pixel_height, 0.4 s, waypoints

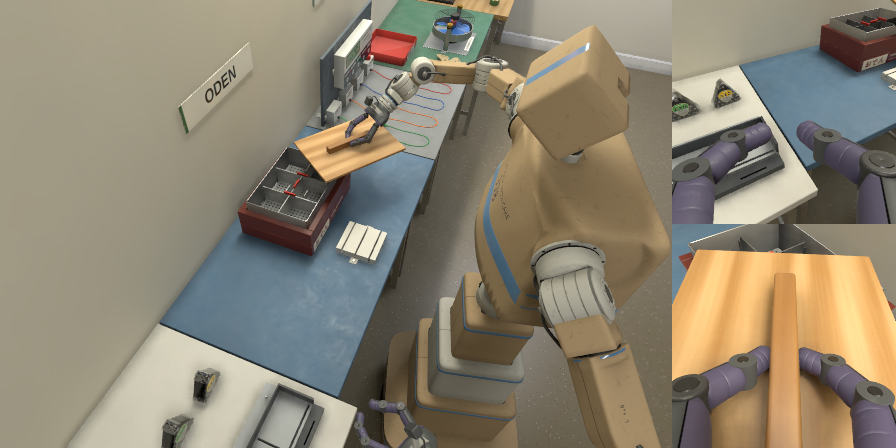R 56 933 1153, -70 59 -39, -49 0 87, 13, tips 0 -15 145, 0 14 145. L 69 891 289, -63 34 70, 74 0 67, 18, tips 0 18 146, 0 -17 146. Base. Camera 1150, 1 76 65, 100 -1 0

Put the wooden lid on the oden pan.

R338160193500455500487t500527485i500461475 L367412259500500500499t500500500i500500499 B500500501
